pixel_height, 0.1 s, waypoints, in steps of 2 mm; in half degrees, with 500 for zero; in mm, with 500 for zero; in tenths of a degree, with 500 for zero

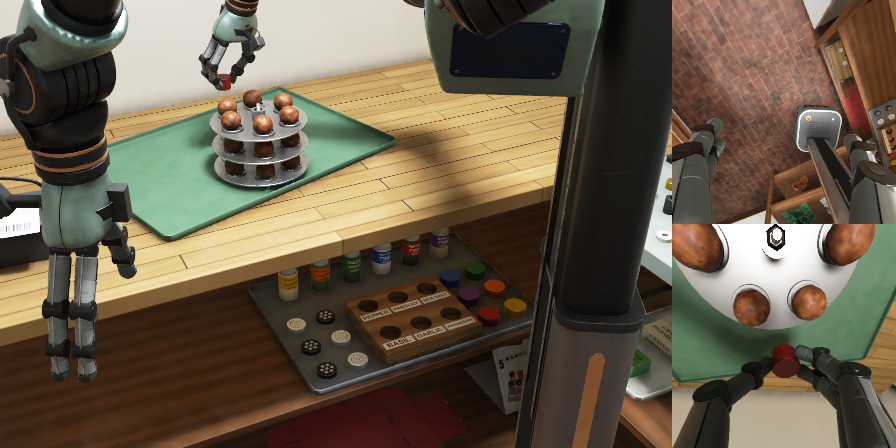R -220 596 1515, -28 95 13, -72 -12 -68, 22, tips 0 -20 145, 12 19 147, -12 19 146. L -219 467 608, 0 100 0, 9 0 100, 126, tips 0 75 145, 12 -74 147, -12 -74 147. Base. Camera 1620, 0 52 85, 100 1 0

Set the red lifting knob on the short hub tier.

R232076516499447500486t500512496i500491498m500492498 L101310576500500500500 B500500500
